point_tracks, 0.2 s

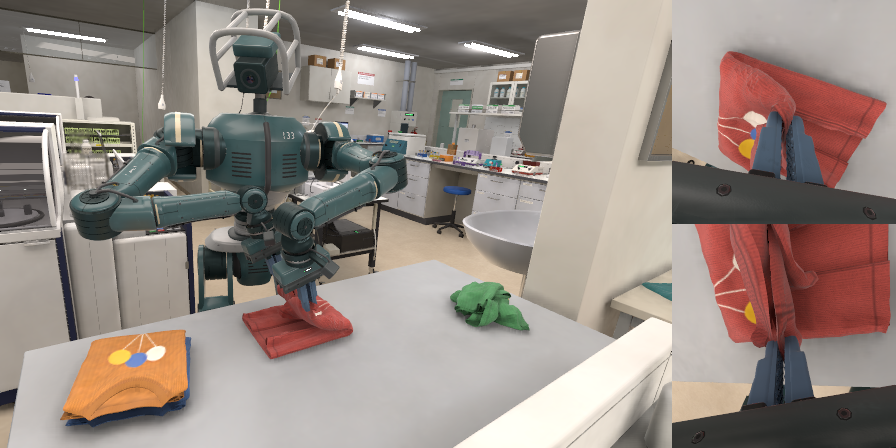R -138 133 924, 27 91 32, -79 40 -46, 4. L -58 171 808, 10 85 52, -83 36 -43, 7. Base. Camera 1292, 6 -96 -27
0: (263.3, 233.0, 0.886)
1: (283.5, 274.4, 0.930)
2: (275.0, 279.0, 0.919)
10: (299.8, 257.7, 0.745)
11: (302.8, 304.9, 0.802)
12: (313.4, 299.2, 0.814)
base: (0.000, 0.000, 0.000)

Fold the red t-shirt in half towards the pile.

0: (254.5, 240.8, 0.878)
1: (277.0, 280.9, 0.925)
2: (270.1, 285.2, 0.916)
10: (289.7, 267.4, 0.739)
11: (296.5, 312.9, 0.799)
12: (307.3, 306.4, 0.810)
